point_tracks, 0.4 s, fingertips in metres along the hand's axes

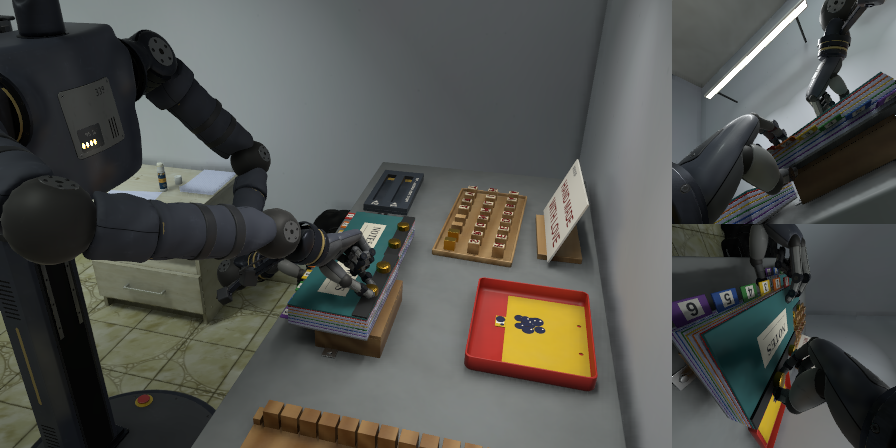R 55 107 1005, 71 67 22, 15 -45 88, 9, tips 14 30 124, 16 63 124, 7 45 62, -10 42 56, -22 41 50. L -16 78 1146, 94 29 -19, -17 85 49, 35, tips 15 -23 124, 23 -73 125, 5 -72 124, -11 -43 56, -22 -42 51. Base. Camera 1433, -2 -89 -45
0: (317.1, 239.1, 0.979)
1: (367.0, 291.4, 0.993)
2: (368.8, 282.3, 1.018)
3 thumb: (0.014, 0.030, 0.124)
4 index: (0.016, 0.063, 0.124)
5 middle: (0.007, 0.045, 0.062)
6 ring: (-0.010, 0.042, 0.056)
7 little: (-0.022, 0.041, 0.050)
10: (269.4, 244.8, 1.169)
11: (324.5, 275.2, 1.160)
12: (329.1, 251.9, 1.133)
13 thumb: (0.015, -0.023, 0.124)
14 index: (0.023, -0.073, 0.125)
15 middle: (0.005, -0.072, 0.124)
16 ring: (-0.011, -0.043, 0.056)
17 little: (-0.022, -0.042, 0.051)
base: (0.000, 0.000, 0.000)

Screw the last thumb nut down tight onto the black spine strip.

0: (317.9, 237.5, 0.982)
1: (366.5, 291.1, 0.992)
2: (368.9, 284.7, 1.010)
3 thumb: (0.022, 0.076, 0.097)
4 index: (0.024, 0.020, 0.097)
6 ring: (-0.011, 0.043, 0.056)
7 little: (-0.021, 0.041, 0.050)
10: (269.8, 244.5, 1.168)
11: (325.3, 272.2, 1.155)
12: (328.8, 255.3, 1.136)
13 thumb: (0.022, -0.073, 0.097)
14 index: (0.021, -0.048, 0.117)
15 middle: (0.005, -0.050, 0.116)
17 little: (-0.021, -0.041, 0.051)
